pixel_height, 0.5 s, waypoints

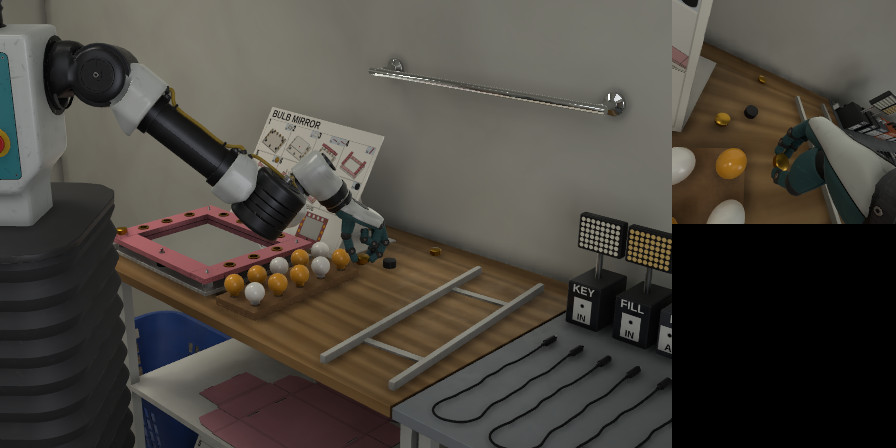R 52 709 1793, 0 100 0, 96 0 28, 19, tips 15 29 124, 24 61 125, 6 64 125, -10 41 57, -21 41 51. Base. Camera 779, 0 34 94, 100 1 0

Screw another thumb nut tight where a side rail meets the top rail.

R343237093500431500486t501512497i499495498m500494497r499501499l500501499 B500500500
